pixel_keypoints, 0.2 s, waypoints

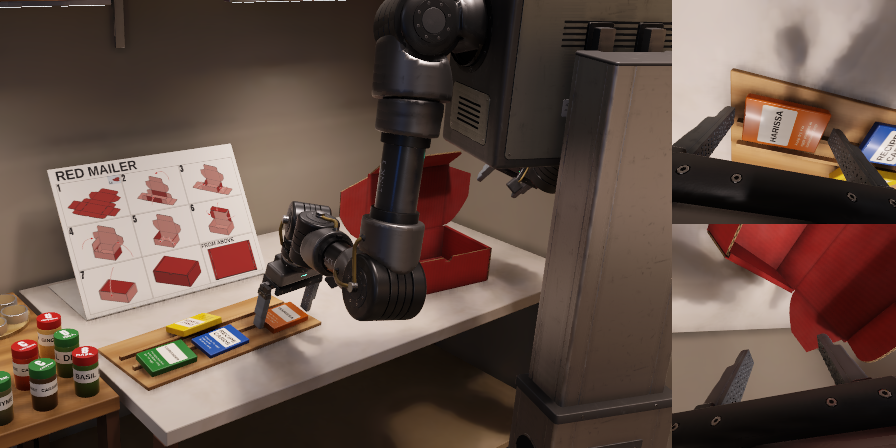R 359 -89 1825, -32 37 87, -90 -42 -15, 76. L -102 170 1599, -25 83 50, -71 20 -68, 110. Base. Camera 741, 5 -94 -34

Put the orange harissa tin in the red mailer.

R689404500680452500642425500 L461556500421645500471618500
